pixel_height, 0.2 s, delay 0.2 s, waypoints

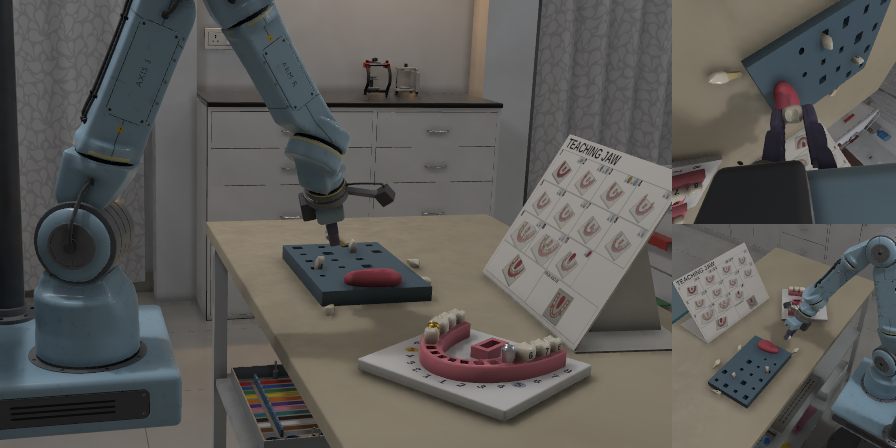R 9 375 1517, 15 84 52, -19 -49 85, 19. Base. Camera 494, 1 23 97, 100 -3 0

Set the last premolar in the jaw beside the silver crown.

R356246119505558521495 B500499500
